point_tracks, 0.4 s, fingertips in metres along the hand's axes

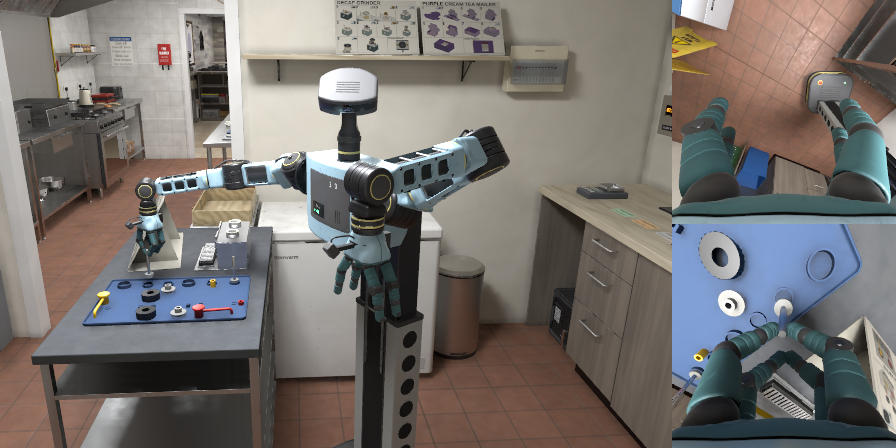R -640 92 1930, -2 95 31, -83 -19 52, 4, tips 19 -12 130, 19 9 131, -19 7 131, -19 -4 131. L 56 138 1034, -1 95 31, -55 -26 79, 112, tips 19 66 131, 19 -66 131, -19 -66 131, -19 66 131. Base. Camera 820, 1 -95 -31
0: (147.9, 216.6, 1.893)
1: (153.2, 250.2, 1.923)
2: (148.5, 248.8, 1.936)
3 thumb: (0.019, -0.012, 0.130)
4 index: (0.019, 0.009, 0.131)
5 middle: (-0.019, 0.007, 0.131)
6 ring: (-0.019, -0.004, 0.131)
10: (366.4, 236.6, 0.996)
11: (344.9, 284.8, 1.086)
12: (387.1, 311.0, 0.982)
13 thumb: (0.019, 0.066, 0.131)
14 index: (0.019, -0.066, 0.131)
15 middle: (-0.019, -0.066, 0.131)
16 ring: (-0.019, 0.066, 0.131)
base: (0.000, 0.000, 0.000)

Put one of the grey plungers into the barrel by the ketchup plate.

0: (171.1, 196.9, 1.954)
1: (175.6, 229.7, 1.986)
2: (171.8, 228.7, 1.996)
3 thumb: (0.019, -0.002, 0.127)
4 index: (0.019, -0.007, 0.123)
5 middle: (-0.019, -0.008, 0.123)
6 ring: (-0.019, 0.012, 0.122)
10: (367.1, 236.2, 0.997)
11: (345.4, 284.4, 1.087)
12: (387.7, 310.5, 0.983)
